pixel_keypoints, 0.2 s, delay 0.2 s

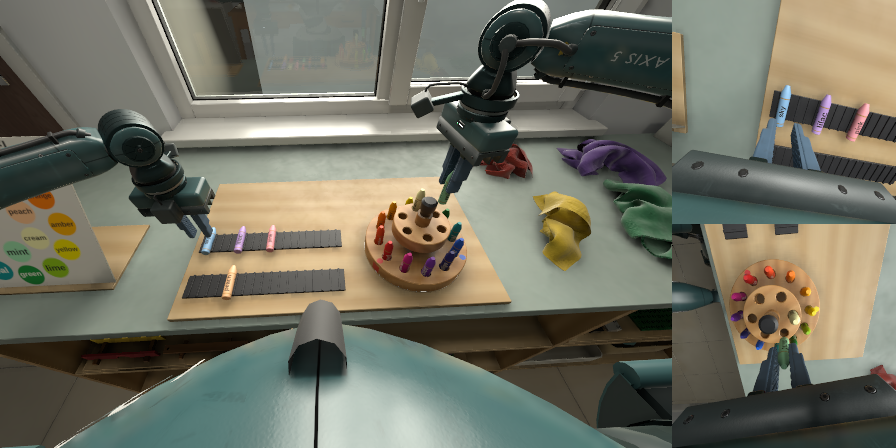R 199 -74 440, 0 66 75, -21 -73 65, 14. L -275 13 506, 1 62 78, 100 -5 2, 21. Base. Head -3 49. Camera 467, 0 -66 -75

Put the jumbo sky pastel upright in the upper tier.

R639344518614450521606434512 L335449531375515519354516518 B500500500
